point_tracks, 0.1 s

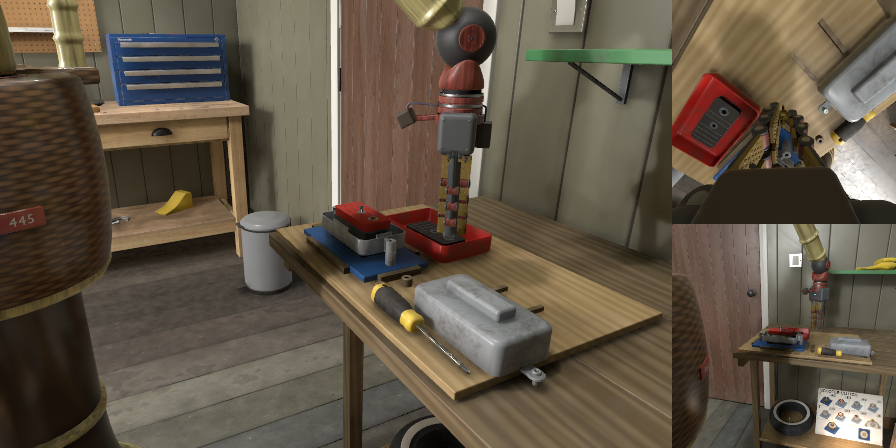R 184 1 775, 1 94 35, -30 33 -89, 13. Base. Camera 377, 0 -94 -34
0: (456.0, 148.9, 0.734)
1: (451.2, 220.0, 0.790)
2: (449.4, 226.8, 0.761)
base: (0.000, 0.000, 0.000)

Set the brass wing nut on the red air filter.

0: (454.2, 131.8, 0.728)
1: (444.8, 204.7, 0.784)
2: (451.9, 210.6, 0.757)
